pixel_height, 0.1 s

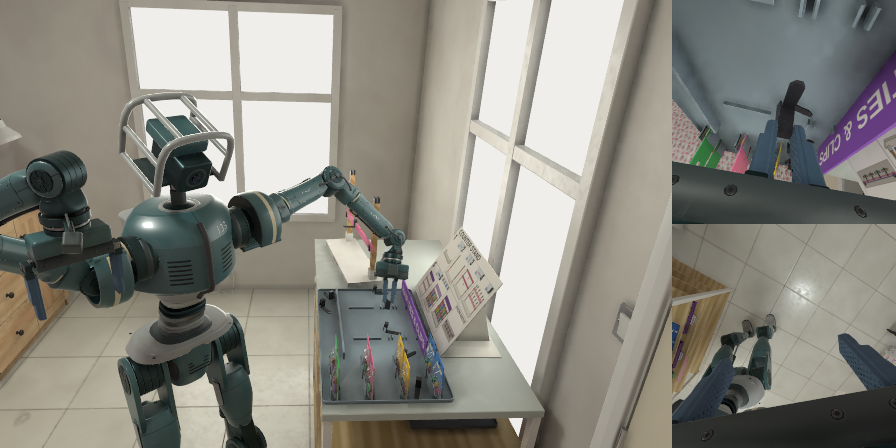R -402 424 672, 0 100 -1, -70 0 -71, 110. L 205 841 1376, -9 82 -56, 100 9 -4, 15. Base. Camera 933, 1 38 92, 100 -3 0

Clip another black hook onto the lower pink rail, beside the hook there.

R080296509 L385293107508483503485 B500500500
